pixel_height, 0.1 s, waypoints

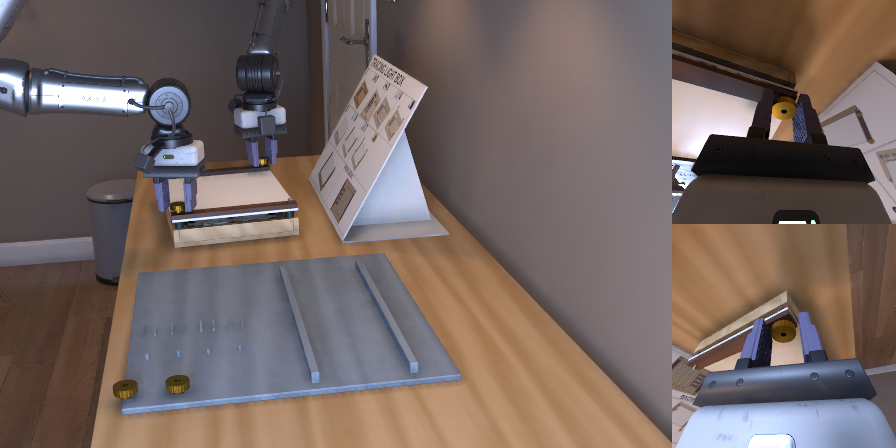R -283 441 1488, 0 100 0, -99 0 11, 35. L -162 445 1804, 0 100 0, 91 0 42, 27. Base. Camera 521, -1 31 95, 100 3 0

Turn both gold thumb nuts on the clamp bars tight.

R177201081500499500499 L261157077500500500510 B500499500
